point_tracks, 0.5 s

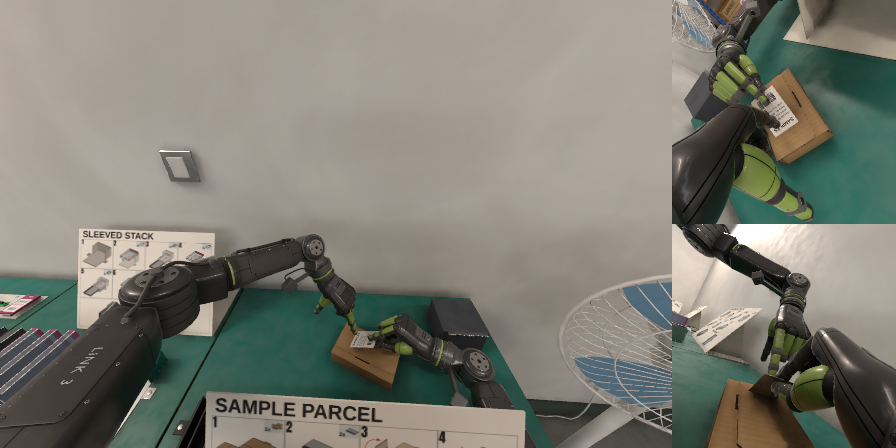R 95 290 574, -81 32 49, -41 -91 -7, 0, tips 16 40 124, 17 50 125, 7 45 62, -10 43 56, -22 42 51. L -1 263 617, -9 83 55, -88 -33 35, 71, tips 15 12 123, 15 -106 123, 6 -43 74, -10 -40 66, -21 -39 60. Base. Camera 620, 0 -86 -51
0: (419.5, 333.3, 0.515)
1: (374.1, 340.8, 0.575)
2: (371.0, 333.8, 0.573)
3: (0.016, 0.040, 0.124)
4: (0.017, 0.050, 0.125)
5: (0.007, 0.045, 0.062)
6: (-0.010, 0.043, 0.056)
7: (-0.022, 0.042, 0.051)
10: (339.1, 289.9, 0.552)
11: (320.1, 311.7, 0.633)
12: (349.7, 327.6, 0.601)
13: (0.015, 0.012, 0.123)
14: (0.015, -0.106, 0.123)
15: (0.006, -0.043, 0.074)
16: (-0.010, -0.040, 0.066)
17: (-0.021, -0.039, 0.060)
base: (0.000, 0.000, 0.000)

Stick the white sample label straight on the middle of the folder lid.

0: (421.7, 338.7, 0.520)
1: (376.5, 345.6, 0.580)
2: (373.4, 338.8, 0.578)
3: (0.020, 0.055, 0.119)
4: (0.019, 0.038, 0.121)
7: (-0.021, 0.042, 0.051)
10: (344.4, 297.5, 0.555)
11: (324.9, 318.3, 0.636)
12: (354.6, 334.4, 0.604)
15: (0.006, -0.044, 0.074)
